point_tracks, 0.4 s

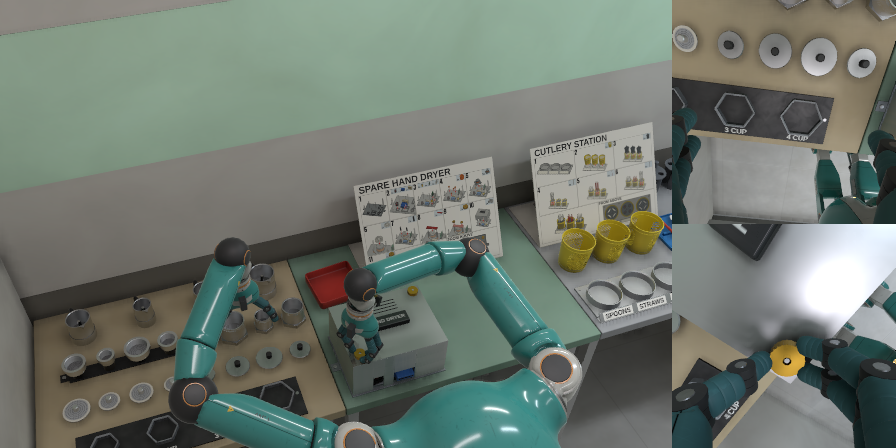R 54 302 1659, 1 73 68, 84 36 -40, 18, tips 0 -18 145, 12 18 147, -12 17 146. L -212 236 1610, 1 74 68, 92 -27 28, 126, tips 0 75 145, 12 -74 147, -12 -74 147. Base. Camera 2346, -1 -74 -68
0: (358.7, 318.0, 1.577)
1: (351.2, 347.0, 1.666)
2: (364.9, 353.9, 1.651)
3: (0.000, -0.018, 0.145)
4: (0.012, 0.018, 0.147)
5: (-0.012, 0.017, 0.146)
10: (237.2, 290.5, 1.529)
11: (272.7, 315.8, 1.630)
12: (211.8, 335.6, 1.589)
13: (0.000, 0.075, 0.145)
14: (0.012, -0.074, 0.147)
15: (-0.012, -0.074, 0.147)
base: (0.000, 0.000, 0.000)

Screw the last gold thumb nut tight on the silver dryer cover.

0: (359.0, 317.6, 1.578)
1: (357.5, 346.3, 1.668)
2: (358.9, 354.1, 1.651)
3: (0.000, -0.007, 0.141)
4: (0.012, 0.007, 0.143)
5: (-0.012, 0.009, 0.143)
10: (237.2, 290.7, 1.529)
11: (272.7, 316.0, 1.631)
12: (211.8, 335.8, 1.590)
